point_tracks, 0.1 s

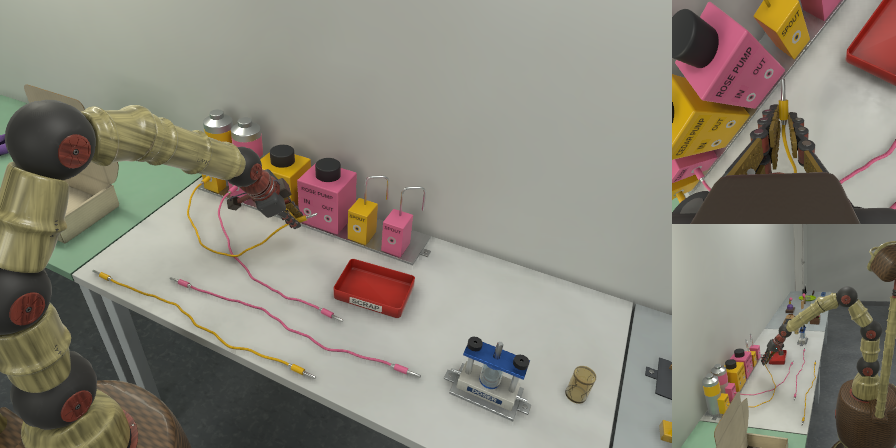R -106 -11 1347, 32 38 87, 27 84 -47, 12. Base. Camera 954, 0 -78 -63
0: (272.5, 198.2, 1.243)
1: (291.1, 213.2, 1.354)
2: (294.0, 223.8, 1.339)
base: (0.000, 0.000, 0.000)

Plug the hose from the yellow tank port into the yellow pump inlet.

0: (260.4, 196.5, 1.248)
1: (280.1, 210.5, 1.360)
2: (283.1, 216.9, 1.351)
